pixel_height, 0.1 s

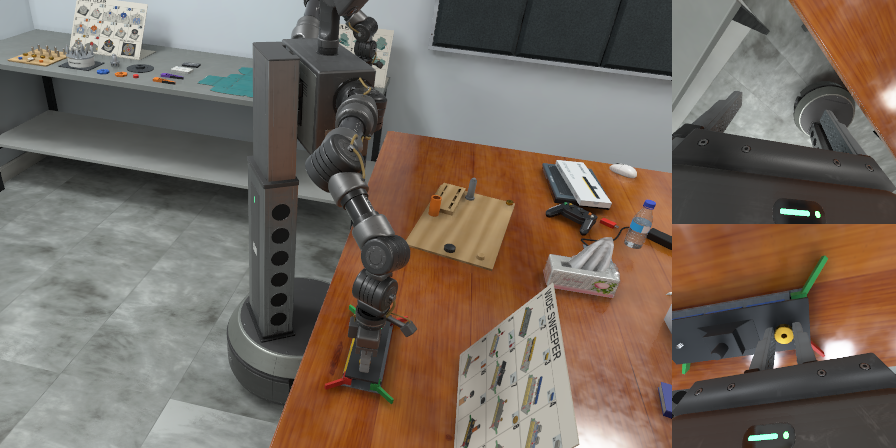R 133 923 908, 0 100 0, -15 0 -99, 25. L 159 783 2278, 0 100 0, 37 0 -93, 110. Base. Camera 975, 4 53 85, 100 -7 0

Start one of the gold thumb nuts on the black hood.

R365361051500556500475 B500500500
